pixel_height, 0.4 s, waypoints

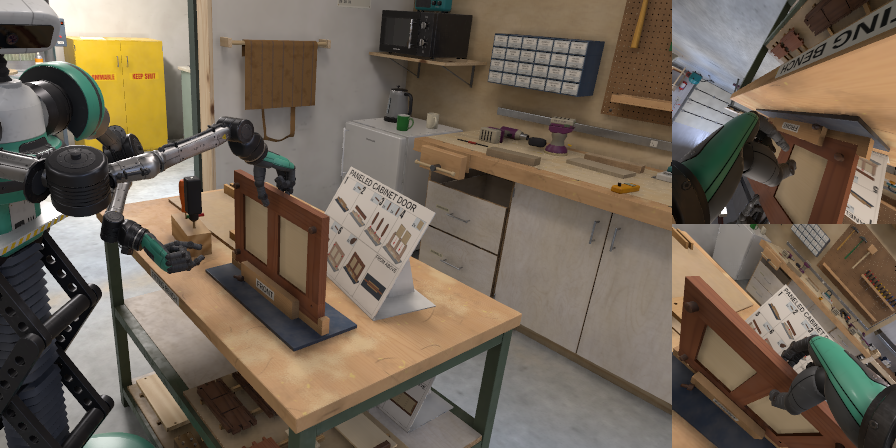R -122 420 1225, 10 99 10, 64 -14 76, 40, tips 15 20 124, 24 74 125, 6 74 126, -10 40 66, -21 39 60. L -320 603 1277, 92 -6 38, -33 -62 71, 7, tips 15 -29 124, 16 -59 124, 6 -44 74, -10 -40 66, -21 -39 59. Base. Camera 700, 2 37 93, 100 -6 0

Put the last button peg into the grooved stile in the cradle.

R273185308500502501500t500500500i500500500m500501500r500500500l499500499 L199253094469483503493t501486496i501510496m500500498r500500499l500500498 B500500500
